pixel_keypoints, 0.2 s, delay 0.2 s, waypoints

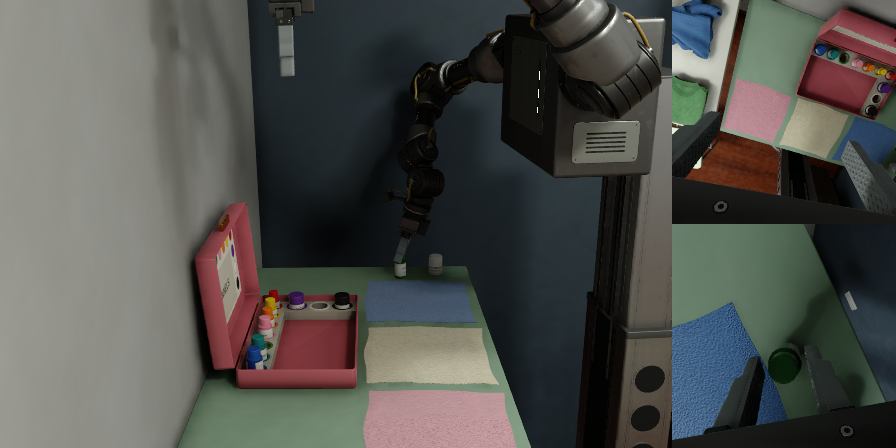R 168 81 1958, -28 89 36, 26 -29 92, 38. L -76 -248 1167, 2 95 30, -6 -29 95, 110. Camera 723, -2 -95 -30

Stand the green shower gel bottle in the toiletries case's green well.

R577483500561549502565540498 L447144500
